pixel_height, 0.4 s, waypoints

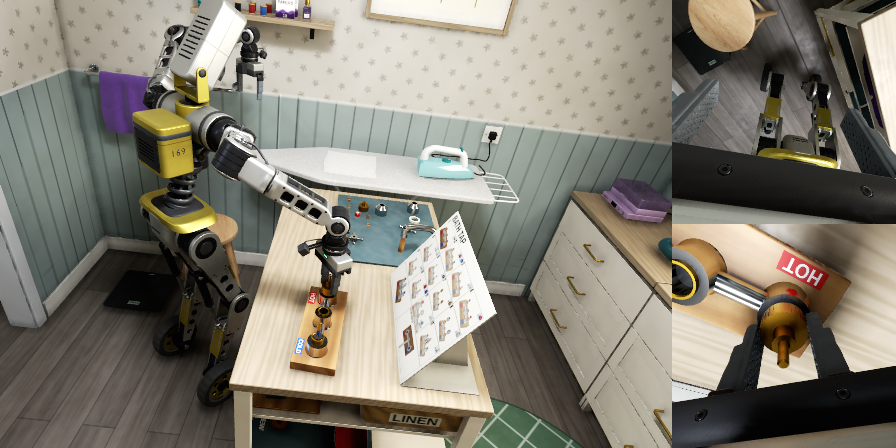R 67 765 899, 0 100 0, -53 0 85, 39. L -286 494 1690, 0 100 0, 74 0 -67, 110. Base. Camera 852, 6 53 84, 99 -11 0

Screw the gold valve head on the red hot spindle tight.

R328284087500521500515 L249091358 B500500500
